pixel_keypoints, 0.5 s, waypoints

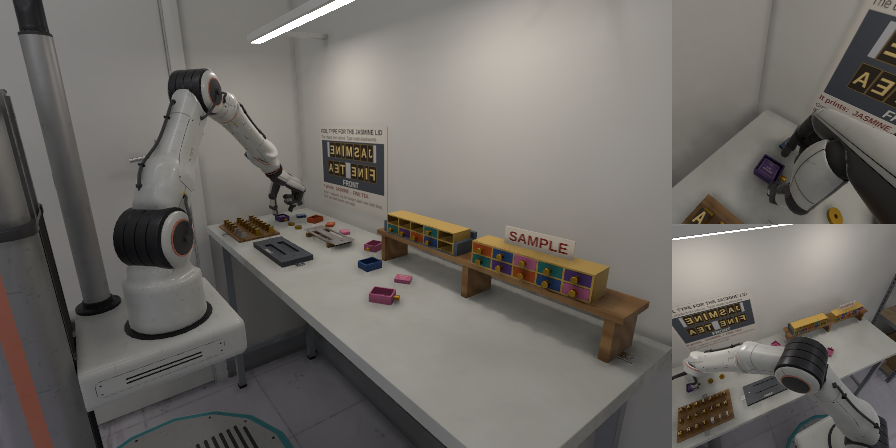R -208 -59 1503, -17 85 49, 74 -22 64, 30, tips 21 30 176, 22 103 178, 9 61 105, -14 57 94, -30 55 84. Base. Camera 405, -4 -96 -28

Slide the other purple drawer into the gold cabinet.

R450447499444487508452485499t500506500i500495500m500500500r500500500l501500500 B500500500
